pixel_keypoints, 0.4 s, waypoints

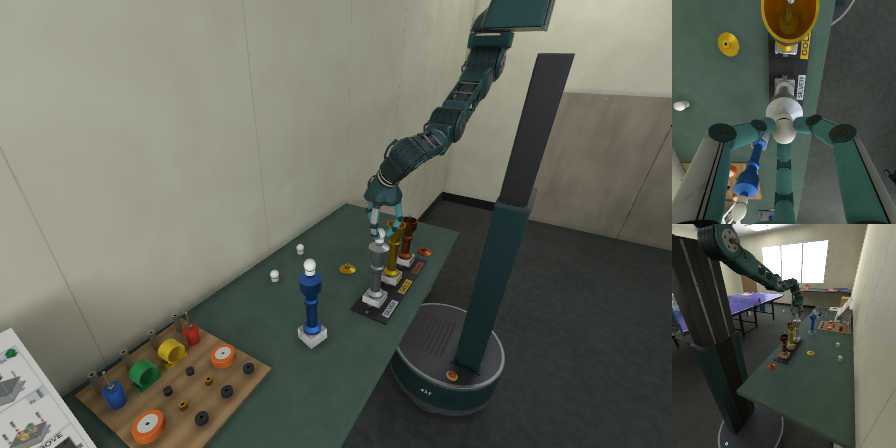R 122 20 884, -1 88 47, 51 41 -76, 25, tips 0 -21 152, 18 11 152, -18 10 152. Base. Camera 697, 1 -88 -47

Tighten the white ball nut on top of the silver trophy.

R546443492538500486549506500t500502501i499499501m500499500 B500500500
